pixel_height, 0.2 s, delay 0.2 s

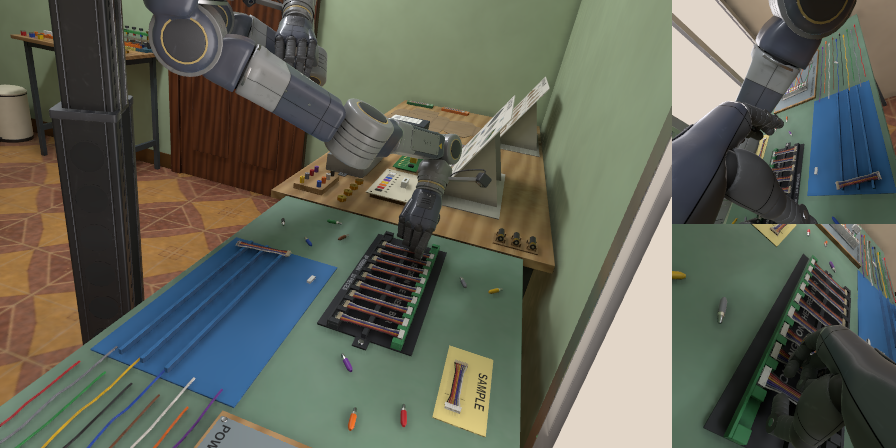R 239 480 877, 0 100 -2, -35 -2 -94, 9, tips 17 29 106, 18 64 107, 6 43 71, -10 41 61, -22 40 55. L -81 173 933, 1 97 -26, -5 26 97, 96, tips 15 12 123, 21 -106 124, 4 -106 125, -13 -107 122, -28 -104 102. Base. Camera 490, 5 44 90, 99 -12 0

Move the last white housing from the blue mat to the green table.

R420248028500500500501t500500501i500500501m500501503r500499505l501499504 L282084318 B500500500
